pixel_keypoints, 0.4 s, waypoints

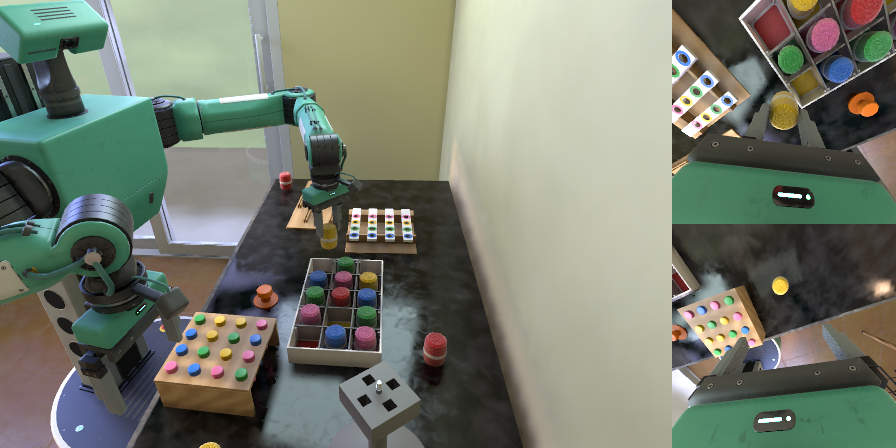R -252 189 566, 3 86 51, -28 50 -82, 110. L -19 11 1067, 4 86 52, -78 35 -52, 43. Base. Camera 684, -4 -86 -51

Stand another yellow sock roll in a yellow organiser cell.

R286607499 L481455463475527466493514463 B500500500
